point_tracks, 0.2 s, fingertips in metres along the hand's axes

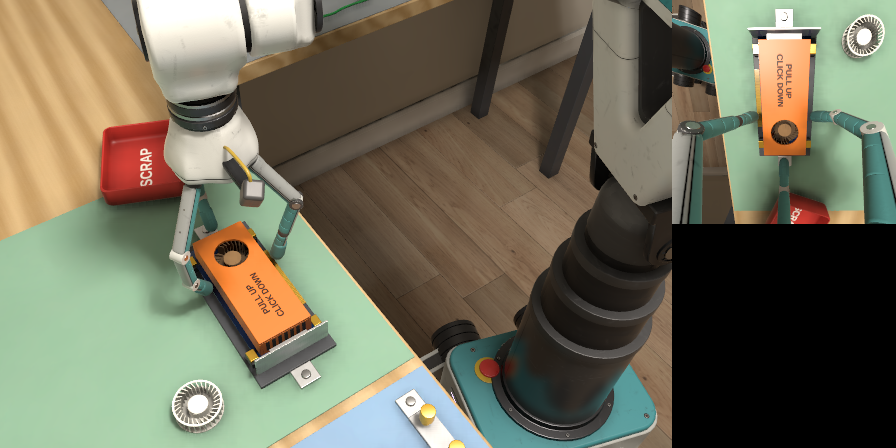R -115 31 747, 0 64 77, -100 4 -4, 84, tips 0 -48 200, 42 24 199, -42 24 199. Camera 630, 0 -64 -77
0: (215.7, 175.2, 0.654)
1: (277.8, 249.3, 0.749)
2: (182.3, 253.2, 0.745)
3 thumb: (0.000, -0.048, 0.200)
4 index: (0.042, 0.024, 0.199)
5 middle: (-0.042, 0.024, 0.199)

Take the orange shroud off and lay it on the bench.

0: (216.7, 179.8, 0.660)
1: (278.1, 252.9, 0.754)
2: (183.0, 256.7, 0.750)
4 index: (0.042, 0.025, 0.199)
5 middle: (-0.042, 0.024, 0.200)
